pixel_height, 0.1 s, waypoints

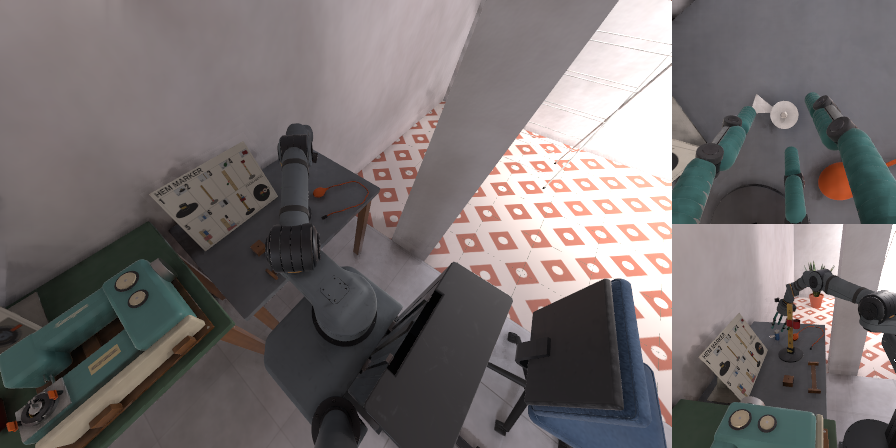R -177 770 856, -17 91 37, 62 -20 76, 62. Camera 877, 0 82 57, 100 0 0

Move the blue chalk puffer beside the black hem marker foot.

R300175065499499500494
